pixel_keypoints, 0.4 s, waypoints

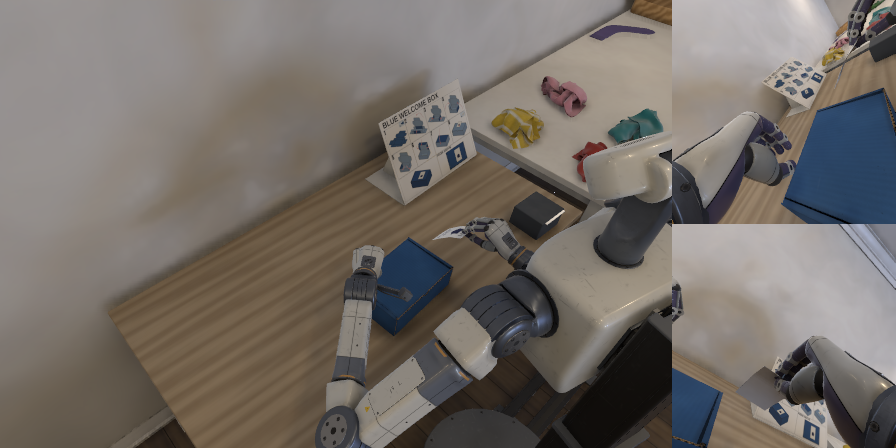R 364 22 1346, -60 -14 78, -31 -86 -39, 0, tips 15 40 124, 22 51 125, 5 50 125, -12 44 121, -27 49 109. L 105 117 1317, 8 29 95, -18 95 -27, 16, tips 15 -31 124, 21 -62 126, 4 -63 125, -12 -63 122, -27 -65 109. Base. Camera 1169, 1 -70 -72

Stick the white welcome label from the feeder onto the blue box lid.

R635540482599533482597524482t501514495i499492497m500494497r500500500l500500500 L537548500536575499538552501t500500500i500500500m500500500r500500500l500500500 B500500500
